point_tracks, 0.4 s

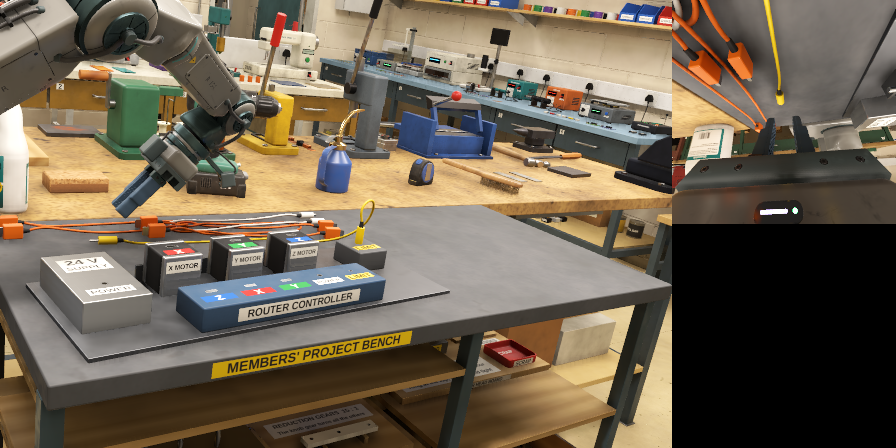R -329 -29 1107, -70 70 -12, 45 31 -84, 24. Base. Camera 398, 15 -95 -28
0: (179.1, 151.1, 1.121)
1: (119.8, 200.5, 1.125)
2: (125.4, 208.6, 1.089)
base: (0.000, 0.000, 0.000)

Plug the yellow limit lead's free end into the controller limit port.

0: (176.8, 156.5, 1.123)
1: (116.8, 204.9, 1.127)
2: (122.1, 213.2, 1.090)
